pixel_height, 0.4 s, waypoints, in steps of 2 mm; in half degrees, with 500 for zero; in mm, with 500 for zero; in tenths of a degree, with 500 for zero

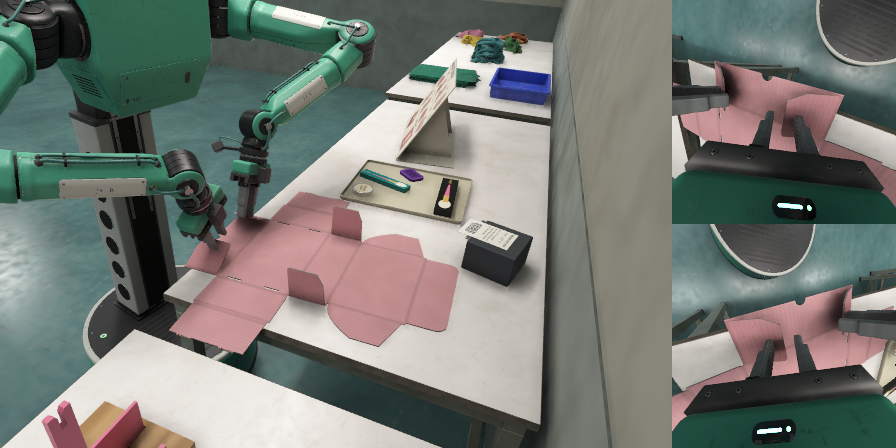R -236 570 851, 14 91 38, 31 -41 86, 30. L -192 571 970, -13 92 -38, 30 40 87, 30. Base. Camera 1422, 3 52 85, 100 -5 0

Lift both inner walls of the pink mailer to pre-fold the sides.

R199229451492500503500 L254183450508500498500 B500500500
